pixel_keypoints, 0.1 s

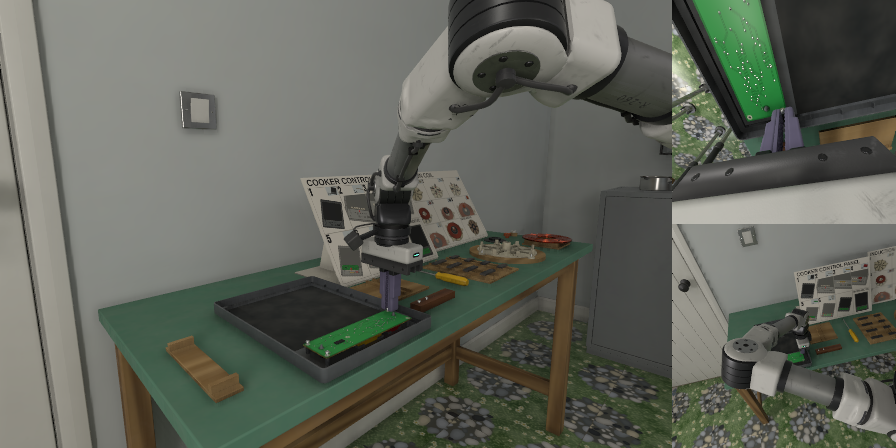R 103 151 713, 0 98 18, -67 -14 73, 5. Base. Camera 299, -2 -99 -16

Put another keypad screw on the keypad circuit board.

R554525500560621492544611508 B500500500
